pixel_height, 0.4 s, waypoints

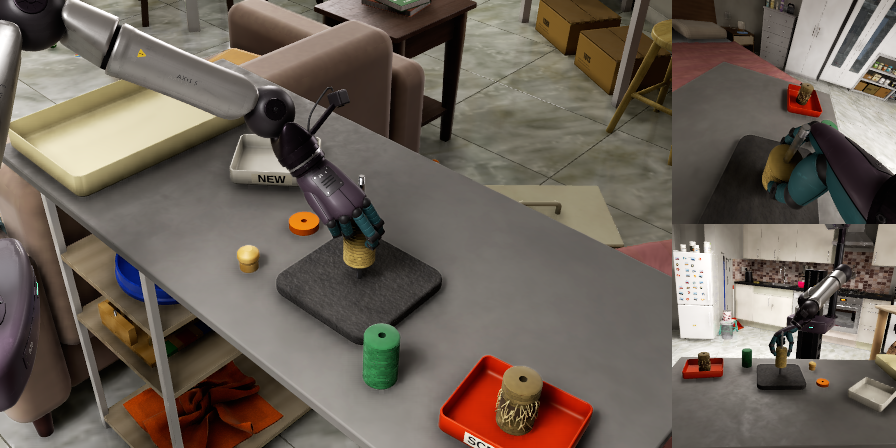R 41 765 1001, 28 93 22, 60 1 -80, 43, tips 16 17 124, 25 73 125, 6 76 125, -10 43 56, -22 42 51. Base. Camera 889, 0 60 80, 100 0 0

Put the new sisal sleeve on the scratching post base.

R359239101500500500485t499527493i498487497m500486496r500499500l500500500 B500500500
